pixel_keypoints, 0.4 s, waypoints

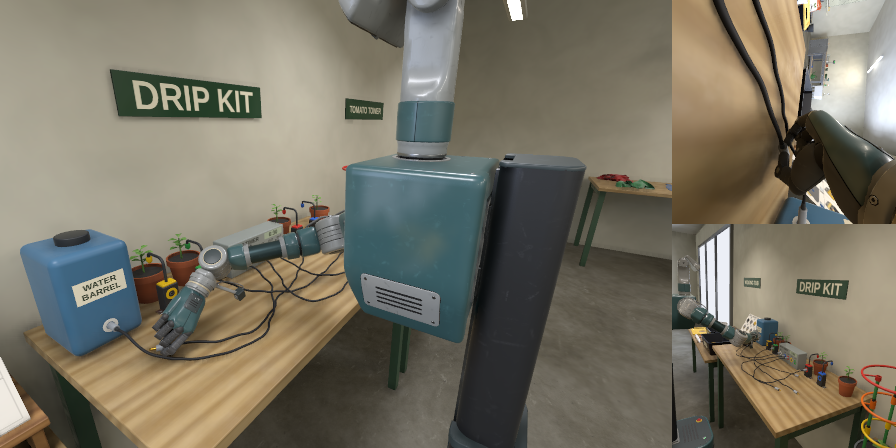R -398 282 726, -68 73 -1, 33 30 -90, 1, tips 17 37 105, 18 62 107, 6 45 63, -10 42 56, -22 42 51. Base. Camera 513, 2 -95 -31

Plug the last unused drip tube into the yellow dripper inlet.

R379589537352628583350633592t503518489i504481488m500500500r500499501l500500500 B500500500
